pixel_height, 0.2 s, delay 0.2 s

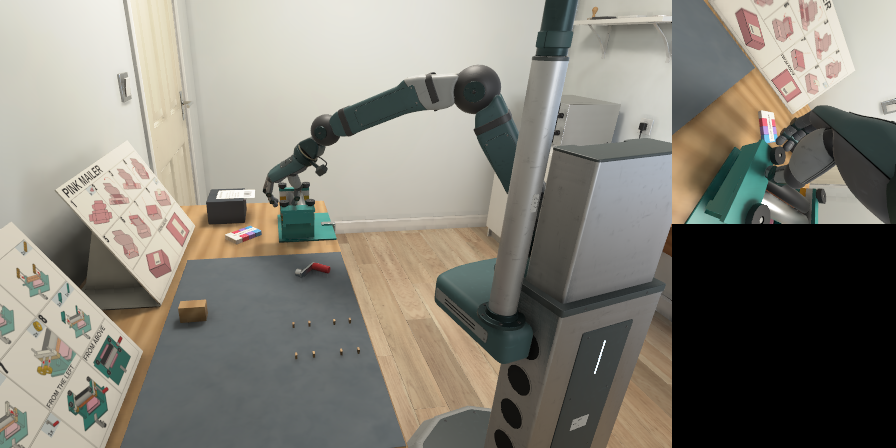R -135 410 1115, 0 96 28, -100 0 1, 34, tips 15 22 124, 23 71 125, 6 71 125. Base. Camera 527, 0 39 92, 100 -1 0

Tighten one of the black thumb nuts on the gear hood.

R283200117501498500491t500504500i501495500m500496500 B500500500
